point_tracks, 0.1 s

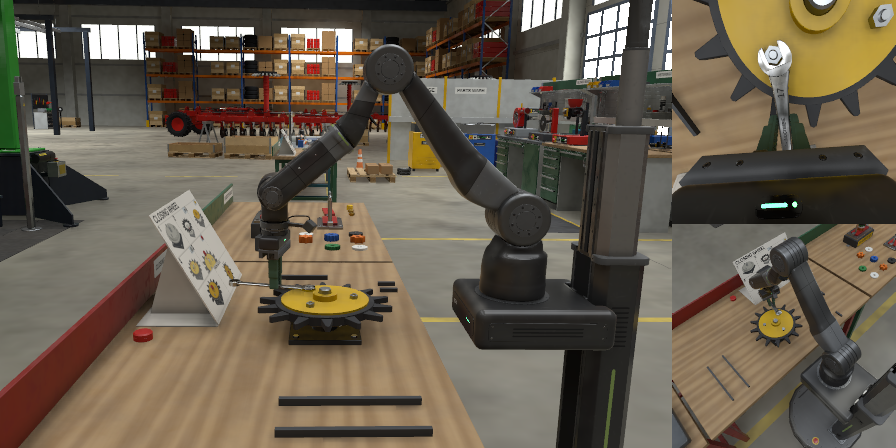R -145 139 1409, -1 98 22, -18 21 -96, 17. Base. Camera 510, 1 -98 -19
0: (274.0, 232.4, 1.383)
1: (276.6, 278.9, 1.427)
2: (272.3, 283.6, 1.392)
base: (0.000, 0.000, 0.000)

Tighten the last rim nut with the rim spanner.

0: (269.7, 228.9, 1.378)
1: (271.2, 276.7, 1.414)
2: (269.0, 279.2, 1.395)
